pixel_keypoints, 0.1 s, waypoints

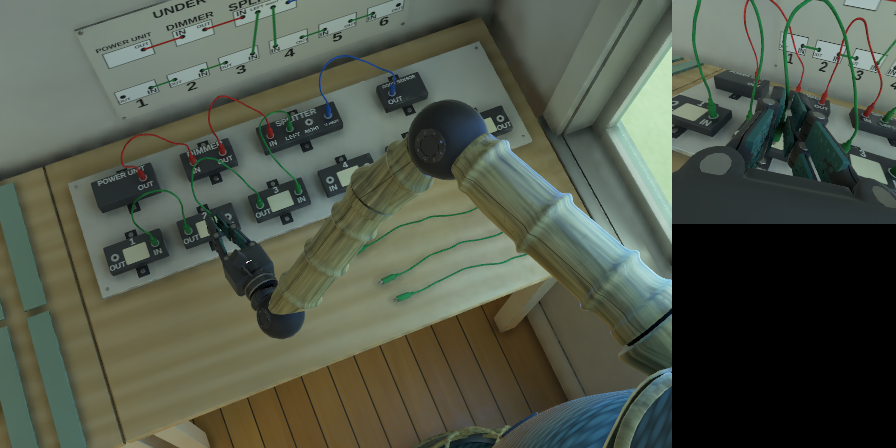R -228 5 1557, -56 -69 46, 83 -46 31, 11. Camera 1571, 0 -35 -94

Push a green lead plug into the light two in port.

R427553522386492511394483508
